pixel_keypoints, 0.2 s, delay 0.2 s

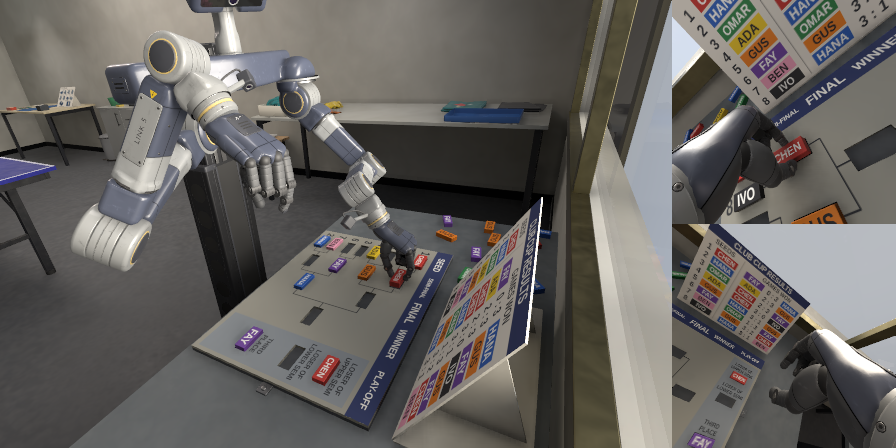R -101 -34 564, 8 89 45, 87 16 -47, 17, tips 15 24 124, 15 69 125, 7 43 74, -10 40 66, -22 39 60. L 156 125 908, 7 90 44, -87 -16 47, 11, tips 15 -29 124, 15 -65 125, 7 -45 62, -10 -43 56, -22 -42 51. Base. Camera 546, -7 -89 -44

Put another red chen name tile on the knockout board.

R421349500426464498443468502t500501500i501499500m500500500r500500500l500500500 L561513503557574500565577506t500500500i500501500m500500501r500500500l500500500 B500500500
